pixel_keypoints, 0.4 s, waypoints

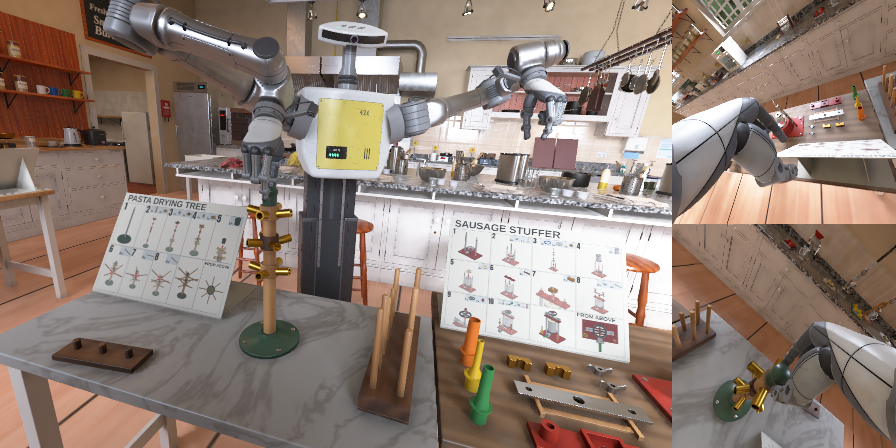R -138 -68 643, -5 94 33, -12 33 -94, 17, tips 15 26 134, 16 73 136, 7 47 80, -11 43 72. L 531 -239 833, -6 96 27, -25 -28 93, 24, tips 14 -23 134, 17 -78 135, 7 -47 80, -11 -43 71. Base. Camera 471, 6 -96 -27

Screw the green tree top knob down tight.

R431359501435447489430451515t503530491i504472489m500500496r500500495 L708292500689365504705365495t500500500i499499500m500500500r501500499 B500500500
